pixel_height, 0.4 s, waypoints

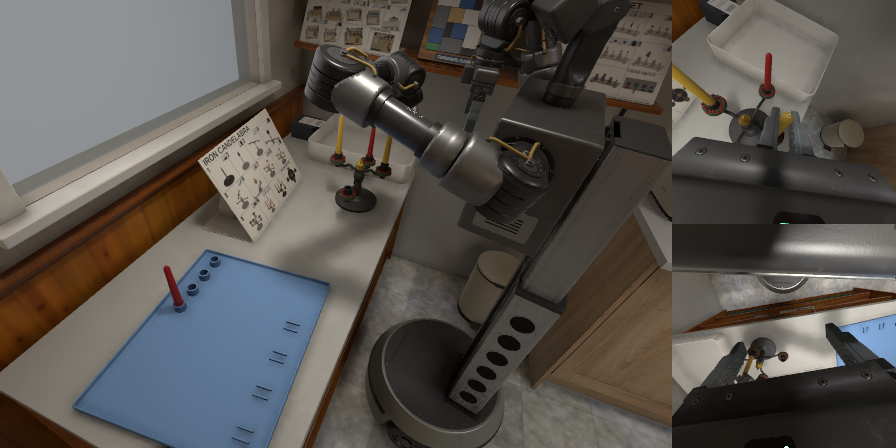R 344 304 788, 0 100 0, -30 0 -95, 110. L 214 449 1035, 6 71 70, 100 0 -8, 14. Base. Camera 766, 5 64 77, 100 -8 0

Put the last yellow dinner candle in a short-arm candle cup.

R468116462 L390127314500500500493 B500500500
